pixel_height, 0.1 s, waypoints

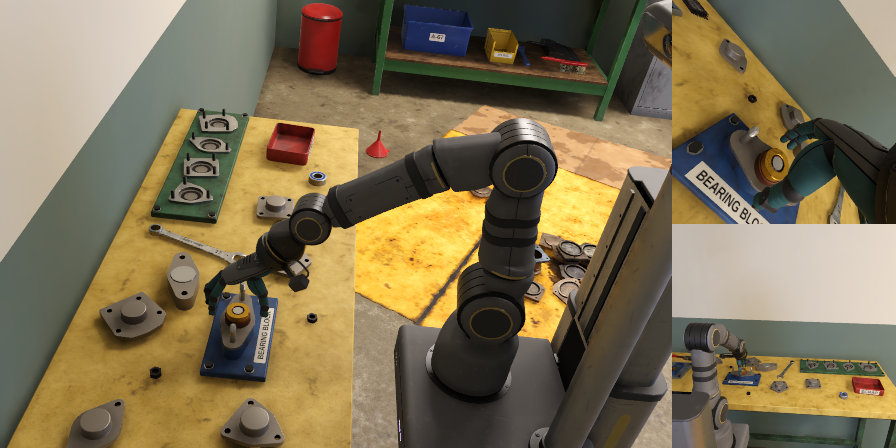R -78 773 816, 0 100 0, -100 0 3, 71, tips 12 -2 104, 20 81 106, 5 81 106. Base. Camera 836, 6 58 81, 99 -11 0

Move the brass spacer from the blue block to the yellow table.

R238308064500499499490t500506500i500496500m500496500 B500501500
